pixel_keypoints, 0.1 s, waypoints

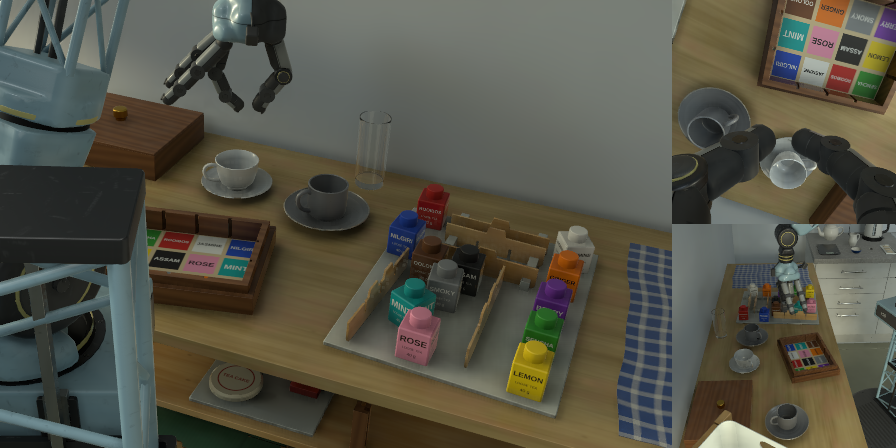R -142 -202 1373, -7 85 52, -99 -2 -10, 12, tips 0 -19 176, 30 123 158, 0 16 178, -30 124 157. Base. Camera 849, 7 -85 -53

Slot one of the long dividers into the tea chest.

R412205500423313500400310500t500500500i500502498m500500500r500501500 B500500330
